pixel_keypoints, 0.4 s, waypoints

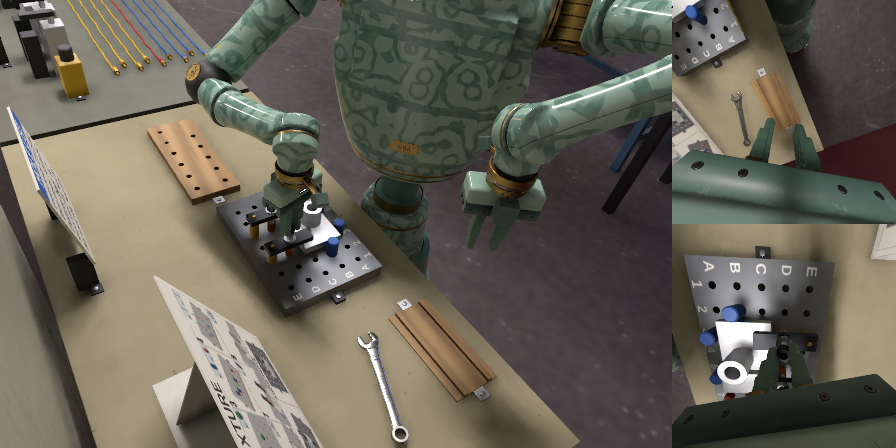R -89 4 1012, -11 72 68, -66 46 -59, 16. L 238 27 830, -9 71 70, 99 12 1, 27. Base. Camera 1681, 10 -71 -69

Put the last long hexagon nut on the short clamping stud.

R457433503459500500450509505 L669439500 B500500500
